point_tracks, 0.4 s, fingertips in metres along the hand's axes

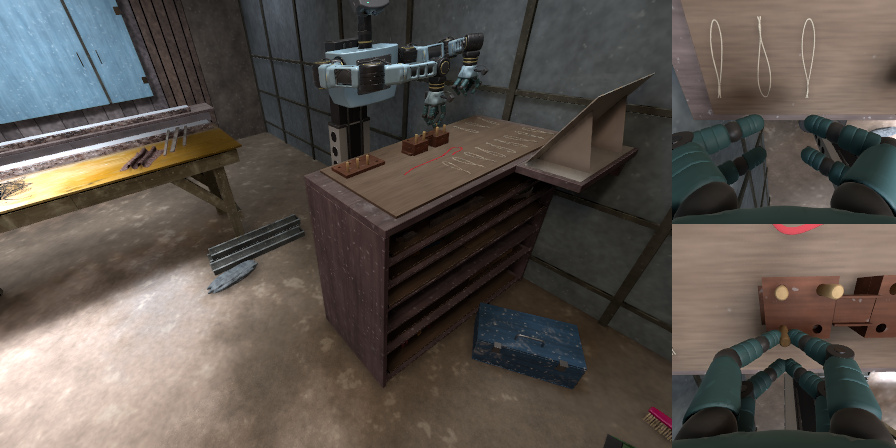R 424 -441 1335, 8 82 56, -83 37 -41, 4, tips 19 -9 130, 19 11 132, -19 6 130, -19 -4 130. L 606 -599 1437, 8 82 57, -83 37 -41, 34, tips 19 25 109, 19 -25 110, -19 -25 110, -19 25 110. Base. Camera 1403, -8 -82 -57
0: (434.8, 92.8, 1.267)
1: (434.0, 121.4, 1.340)
2: (430.2, 122.6, 1.330)
3 thumb: (0.019, -0.009, 0.130)
4 index: (0.019, 0.011, 0.132)
5 middle: (-0.019, 0.006, 0.130)
6 ring: (-0.019, -0.004, 0.130)
10: (468.3, 67.1, 1.369)
11: (460.3, 96.6, 1.426)
12: (467.9, 94.3, 1.448)
13 thumb: (0.019, 0.025, 0.109)
14 index: (0.019, -0.025, 0.110)
15 middle: (-0.019, -0.025, 0.110)
16 ring: (-0.019, 0.025, 0.110)
base: (0.000, 0.000, 0.000)

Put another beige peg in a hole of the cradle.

0: (435.6, 88.8, 1.258)
1: (435.8, 117.3, 1.334)
2: (429.3, 119.5, 1.318)
3 thumb: (0.019, -0.019, 0.130)
4 index: (0.019, 0.021, 0.131)
5 middle: (-0.019, 0.017, 0.131)
6 ring: (-0.019, -0.017, 0.131)
10: (468.5, 67.2, 1.369)
11: (460.4, 96.6, 1.426)
12: (468.1, 94.4, 1.448)
13 thumb: (0.019, 0.025, 0.110)
